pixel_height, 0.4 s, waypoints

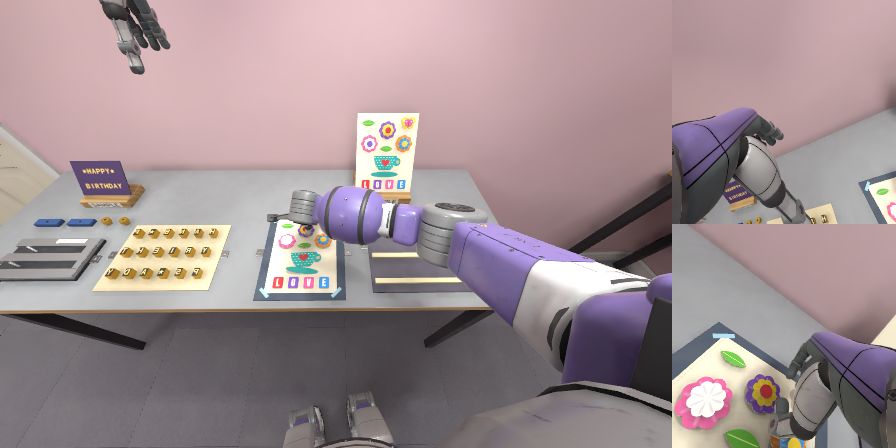R -83 562 442, 0 100 0, 0 0 100, 17, tips 17 25 106, 17 70 108, 6 44 73, -10 40 65. L -285 103 418, 0 100 0, 20 0 -98, 96, tips 15 12 123, 21 -106 124, 4 -106 125, -13 -107 122. Base. Head -11 52. Camera 596, 0 78 62, 100 0 0

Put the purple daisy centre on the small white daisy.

R357220057500500500500t500500500i500500500m500500501r500500501 L148051492500500500500
